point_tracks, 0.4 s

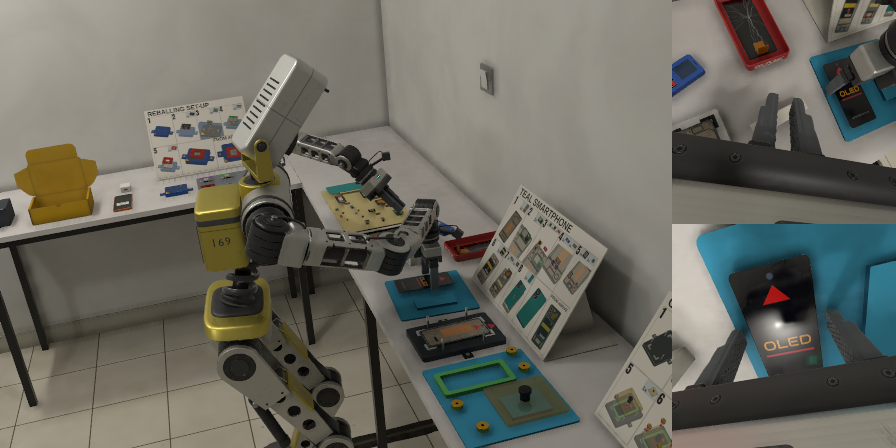R 264 151 2068, 10 90 42, 15 40 -90, 87. L 189 -52 2183, 73 69 3, -37 43 -82, 14. Base. Camera 1835, -10 -90 -42
0: (426.7, 238.5, 2.018)
1: (423.9, 268.0, 2.116)
2: (434.1, 285.6, 2.020)
10: (369.2, 177.6, 2.180)
11: (396.7, 207.8, 2.169)
12: (400.2, 203.1, 2.197)
base: (0.000, 0.000, 0.000)

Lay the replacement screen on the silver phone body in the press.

0: (426.6, 239.0, 2.019)
1: (424.8, 270.1, 2.107)
2: (433.0, 284.3, 2.030)
